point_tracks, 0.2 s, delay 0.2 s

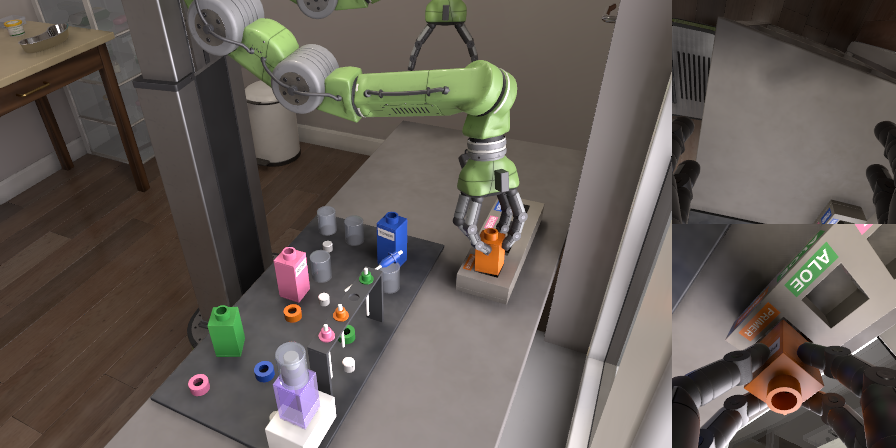R 261 29 958, 14 92 36, 95 -22 20, 19, tips 19 -17 146, 18 17 146, -18 17 146, -18 -17 146. L 255 -380 1342, 3 89 45, 98 5 -18, 126, tips 18 74 147, 18 -74 147, -18 -74 147, -18 74 147. Base. Camera 1453, -6 -80 -59
0: (486.7, 172.2, 0.914)
1: (479.1, 242.5, 0.954)
2: (499.6, 237.4, 0.962)
3: (0.019, -0.017, 0.146)
4: (0.018, 0.017, 0.146)
5: (-0.018, 0.017, 0.146)
6: (-0.018, -0.017, 0.146)
10: (445.0, 8.8, 1.288)
11: (474.0, 62.6, 1.329)
12: (411.3, 62.5, 1.355)
13: (0.018, 0.074, 0.147)
14: (0.018, -0.074, 0.147)
15: (-0.018, -0.074, 0.147)
16: (-0.018, 0.074, 0.147)
base: (0.000, 0.000, 0.000)

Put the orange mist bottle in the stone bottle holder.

0: (487.8, 176.4, 0.915)
1: (482.7, 244.5, 0.960)
2: (495.3, 241.3, 0.964)
3: (0.019, -0.003, 0.140)
4: (0.019, -0.004, 0.136)
5: (-0.017, -0.003, 0.137)
6: (-0.017, 0.004, 0.137)
10: (444.9, 8.8, 1.288)
11: (473.9, 62.6, 1.329)
12: (411.3, 62.5, 1.355)
